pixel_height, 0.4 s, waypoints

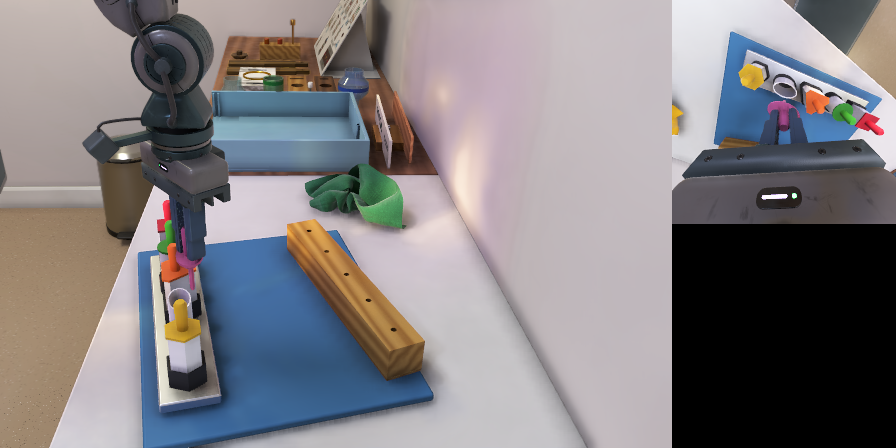R -158 382 637, 0 100 1, -68 -1 73, 13. Base. Camera 552, 2 48 88, 100 -3 0

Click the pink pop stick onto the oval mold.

R173249168499493500487
